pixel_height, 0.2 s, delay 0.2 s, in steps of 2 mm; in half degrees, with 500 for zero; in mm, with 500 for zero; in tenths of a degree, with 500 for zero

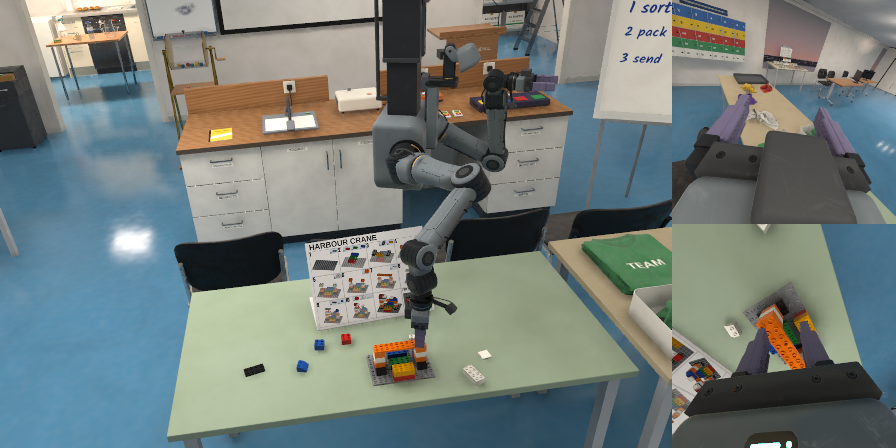R 184 1122 1254, 0 100 0, -21 0 -98, 44. L 748 592 1972, 91 -2 -42, -42 -3 -91, 94. Base. Camera 2014, -3 50 87, 100 6 0

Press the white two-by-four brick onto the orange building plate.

R449345436500555500500 L552082711 B500500500
